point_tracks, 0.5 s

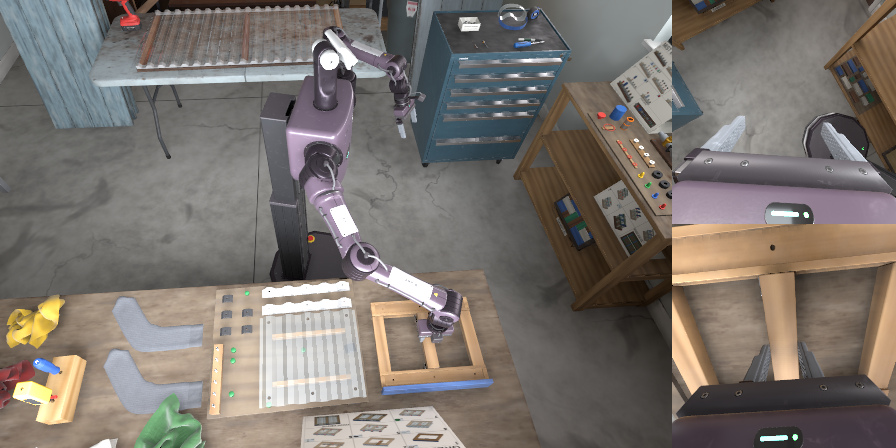R 320 394 1385, -2 57 82, 100 -5 6, 39. L 325 -432 1784, 31 69 66, -50 70 -50, 110. Base. Camera 1404, 2 -58 -82
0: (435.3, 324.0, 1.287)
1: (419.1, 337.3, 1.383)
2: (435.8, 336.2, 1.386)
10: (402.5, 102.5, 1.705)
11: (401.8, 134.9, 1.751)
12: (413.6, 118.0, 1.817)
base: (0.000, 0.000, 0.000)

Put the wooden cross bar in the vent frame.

0: (434.3, 325.7, 1.298)
1: (423.8, 338.4, 1.396)
2: (429.4, 338.0, 1.397)
10: (402.6, 102.6, 1.705)
11: (401.9, 135.0, 1.751)
12: (413.8, 118.1, 1.817)
